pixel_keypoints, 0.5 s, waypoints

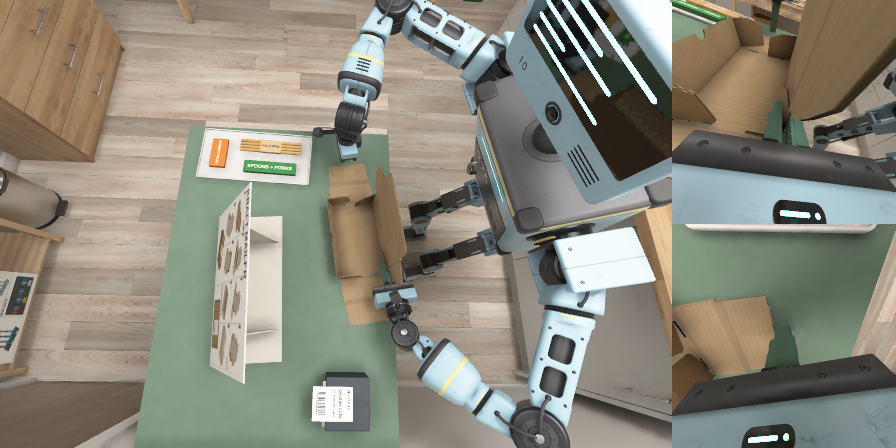R 23 -216 996, -7 29 95, -19 -94 28, 0. L 145 118 899, -17 -81 57, 99 -15 9, 7. Base. Camera 1770, 5 -28 -96

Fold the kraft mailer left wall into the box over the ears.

R510369501507405500505393502 L559616500551557500544559501 B500500500
